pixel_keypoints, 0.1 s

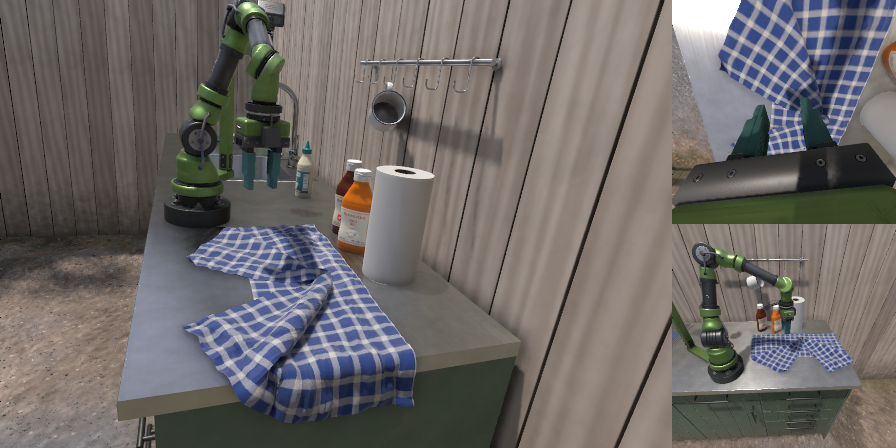R -151 -84 823, -10 94 33, 82 -10 56, 40. Camera 385, 11 -94 -32

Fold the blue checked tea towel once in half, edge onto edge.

R421355503
